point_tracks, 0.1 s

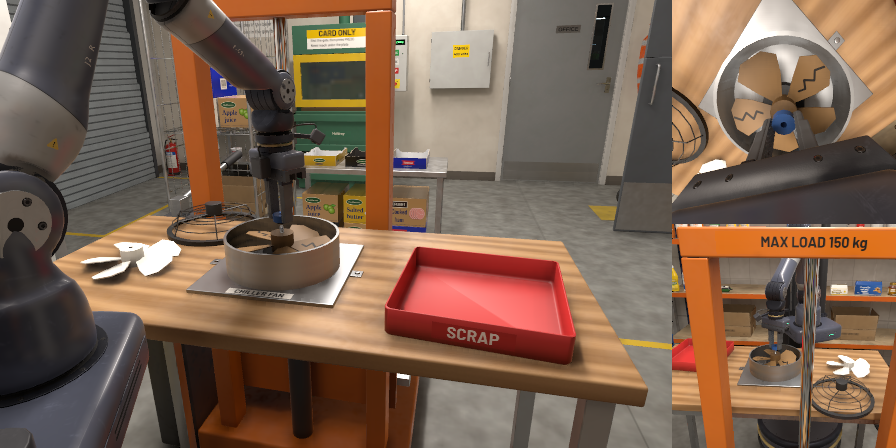R -105 -19 861, 4 94 33, 69 22 -69, 30. Base. Camera 373, -2 -95 -33
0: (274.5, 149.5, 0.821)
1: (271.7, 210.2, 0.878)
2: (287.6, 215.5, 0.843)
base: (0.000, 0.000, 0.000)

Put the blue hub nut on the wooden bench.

0: (269.7, 135.1, 0.792)
1: (271.7, 200.1, 0.839)
2: (278.1, 202.3, 0.824)
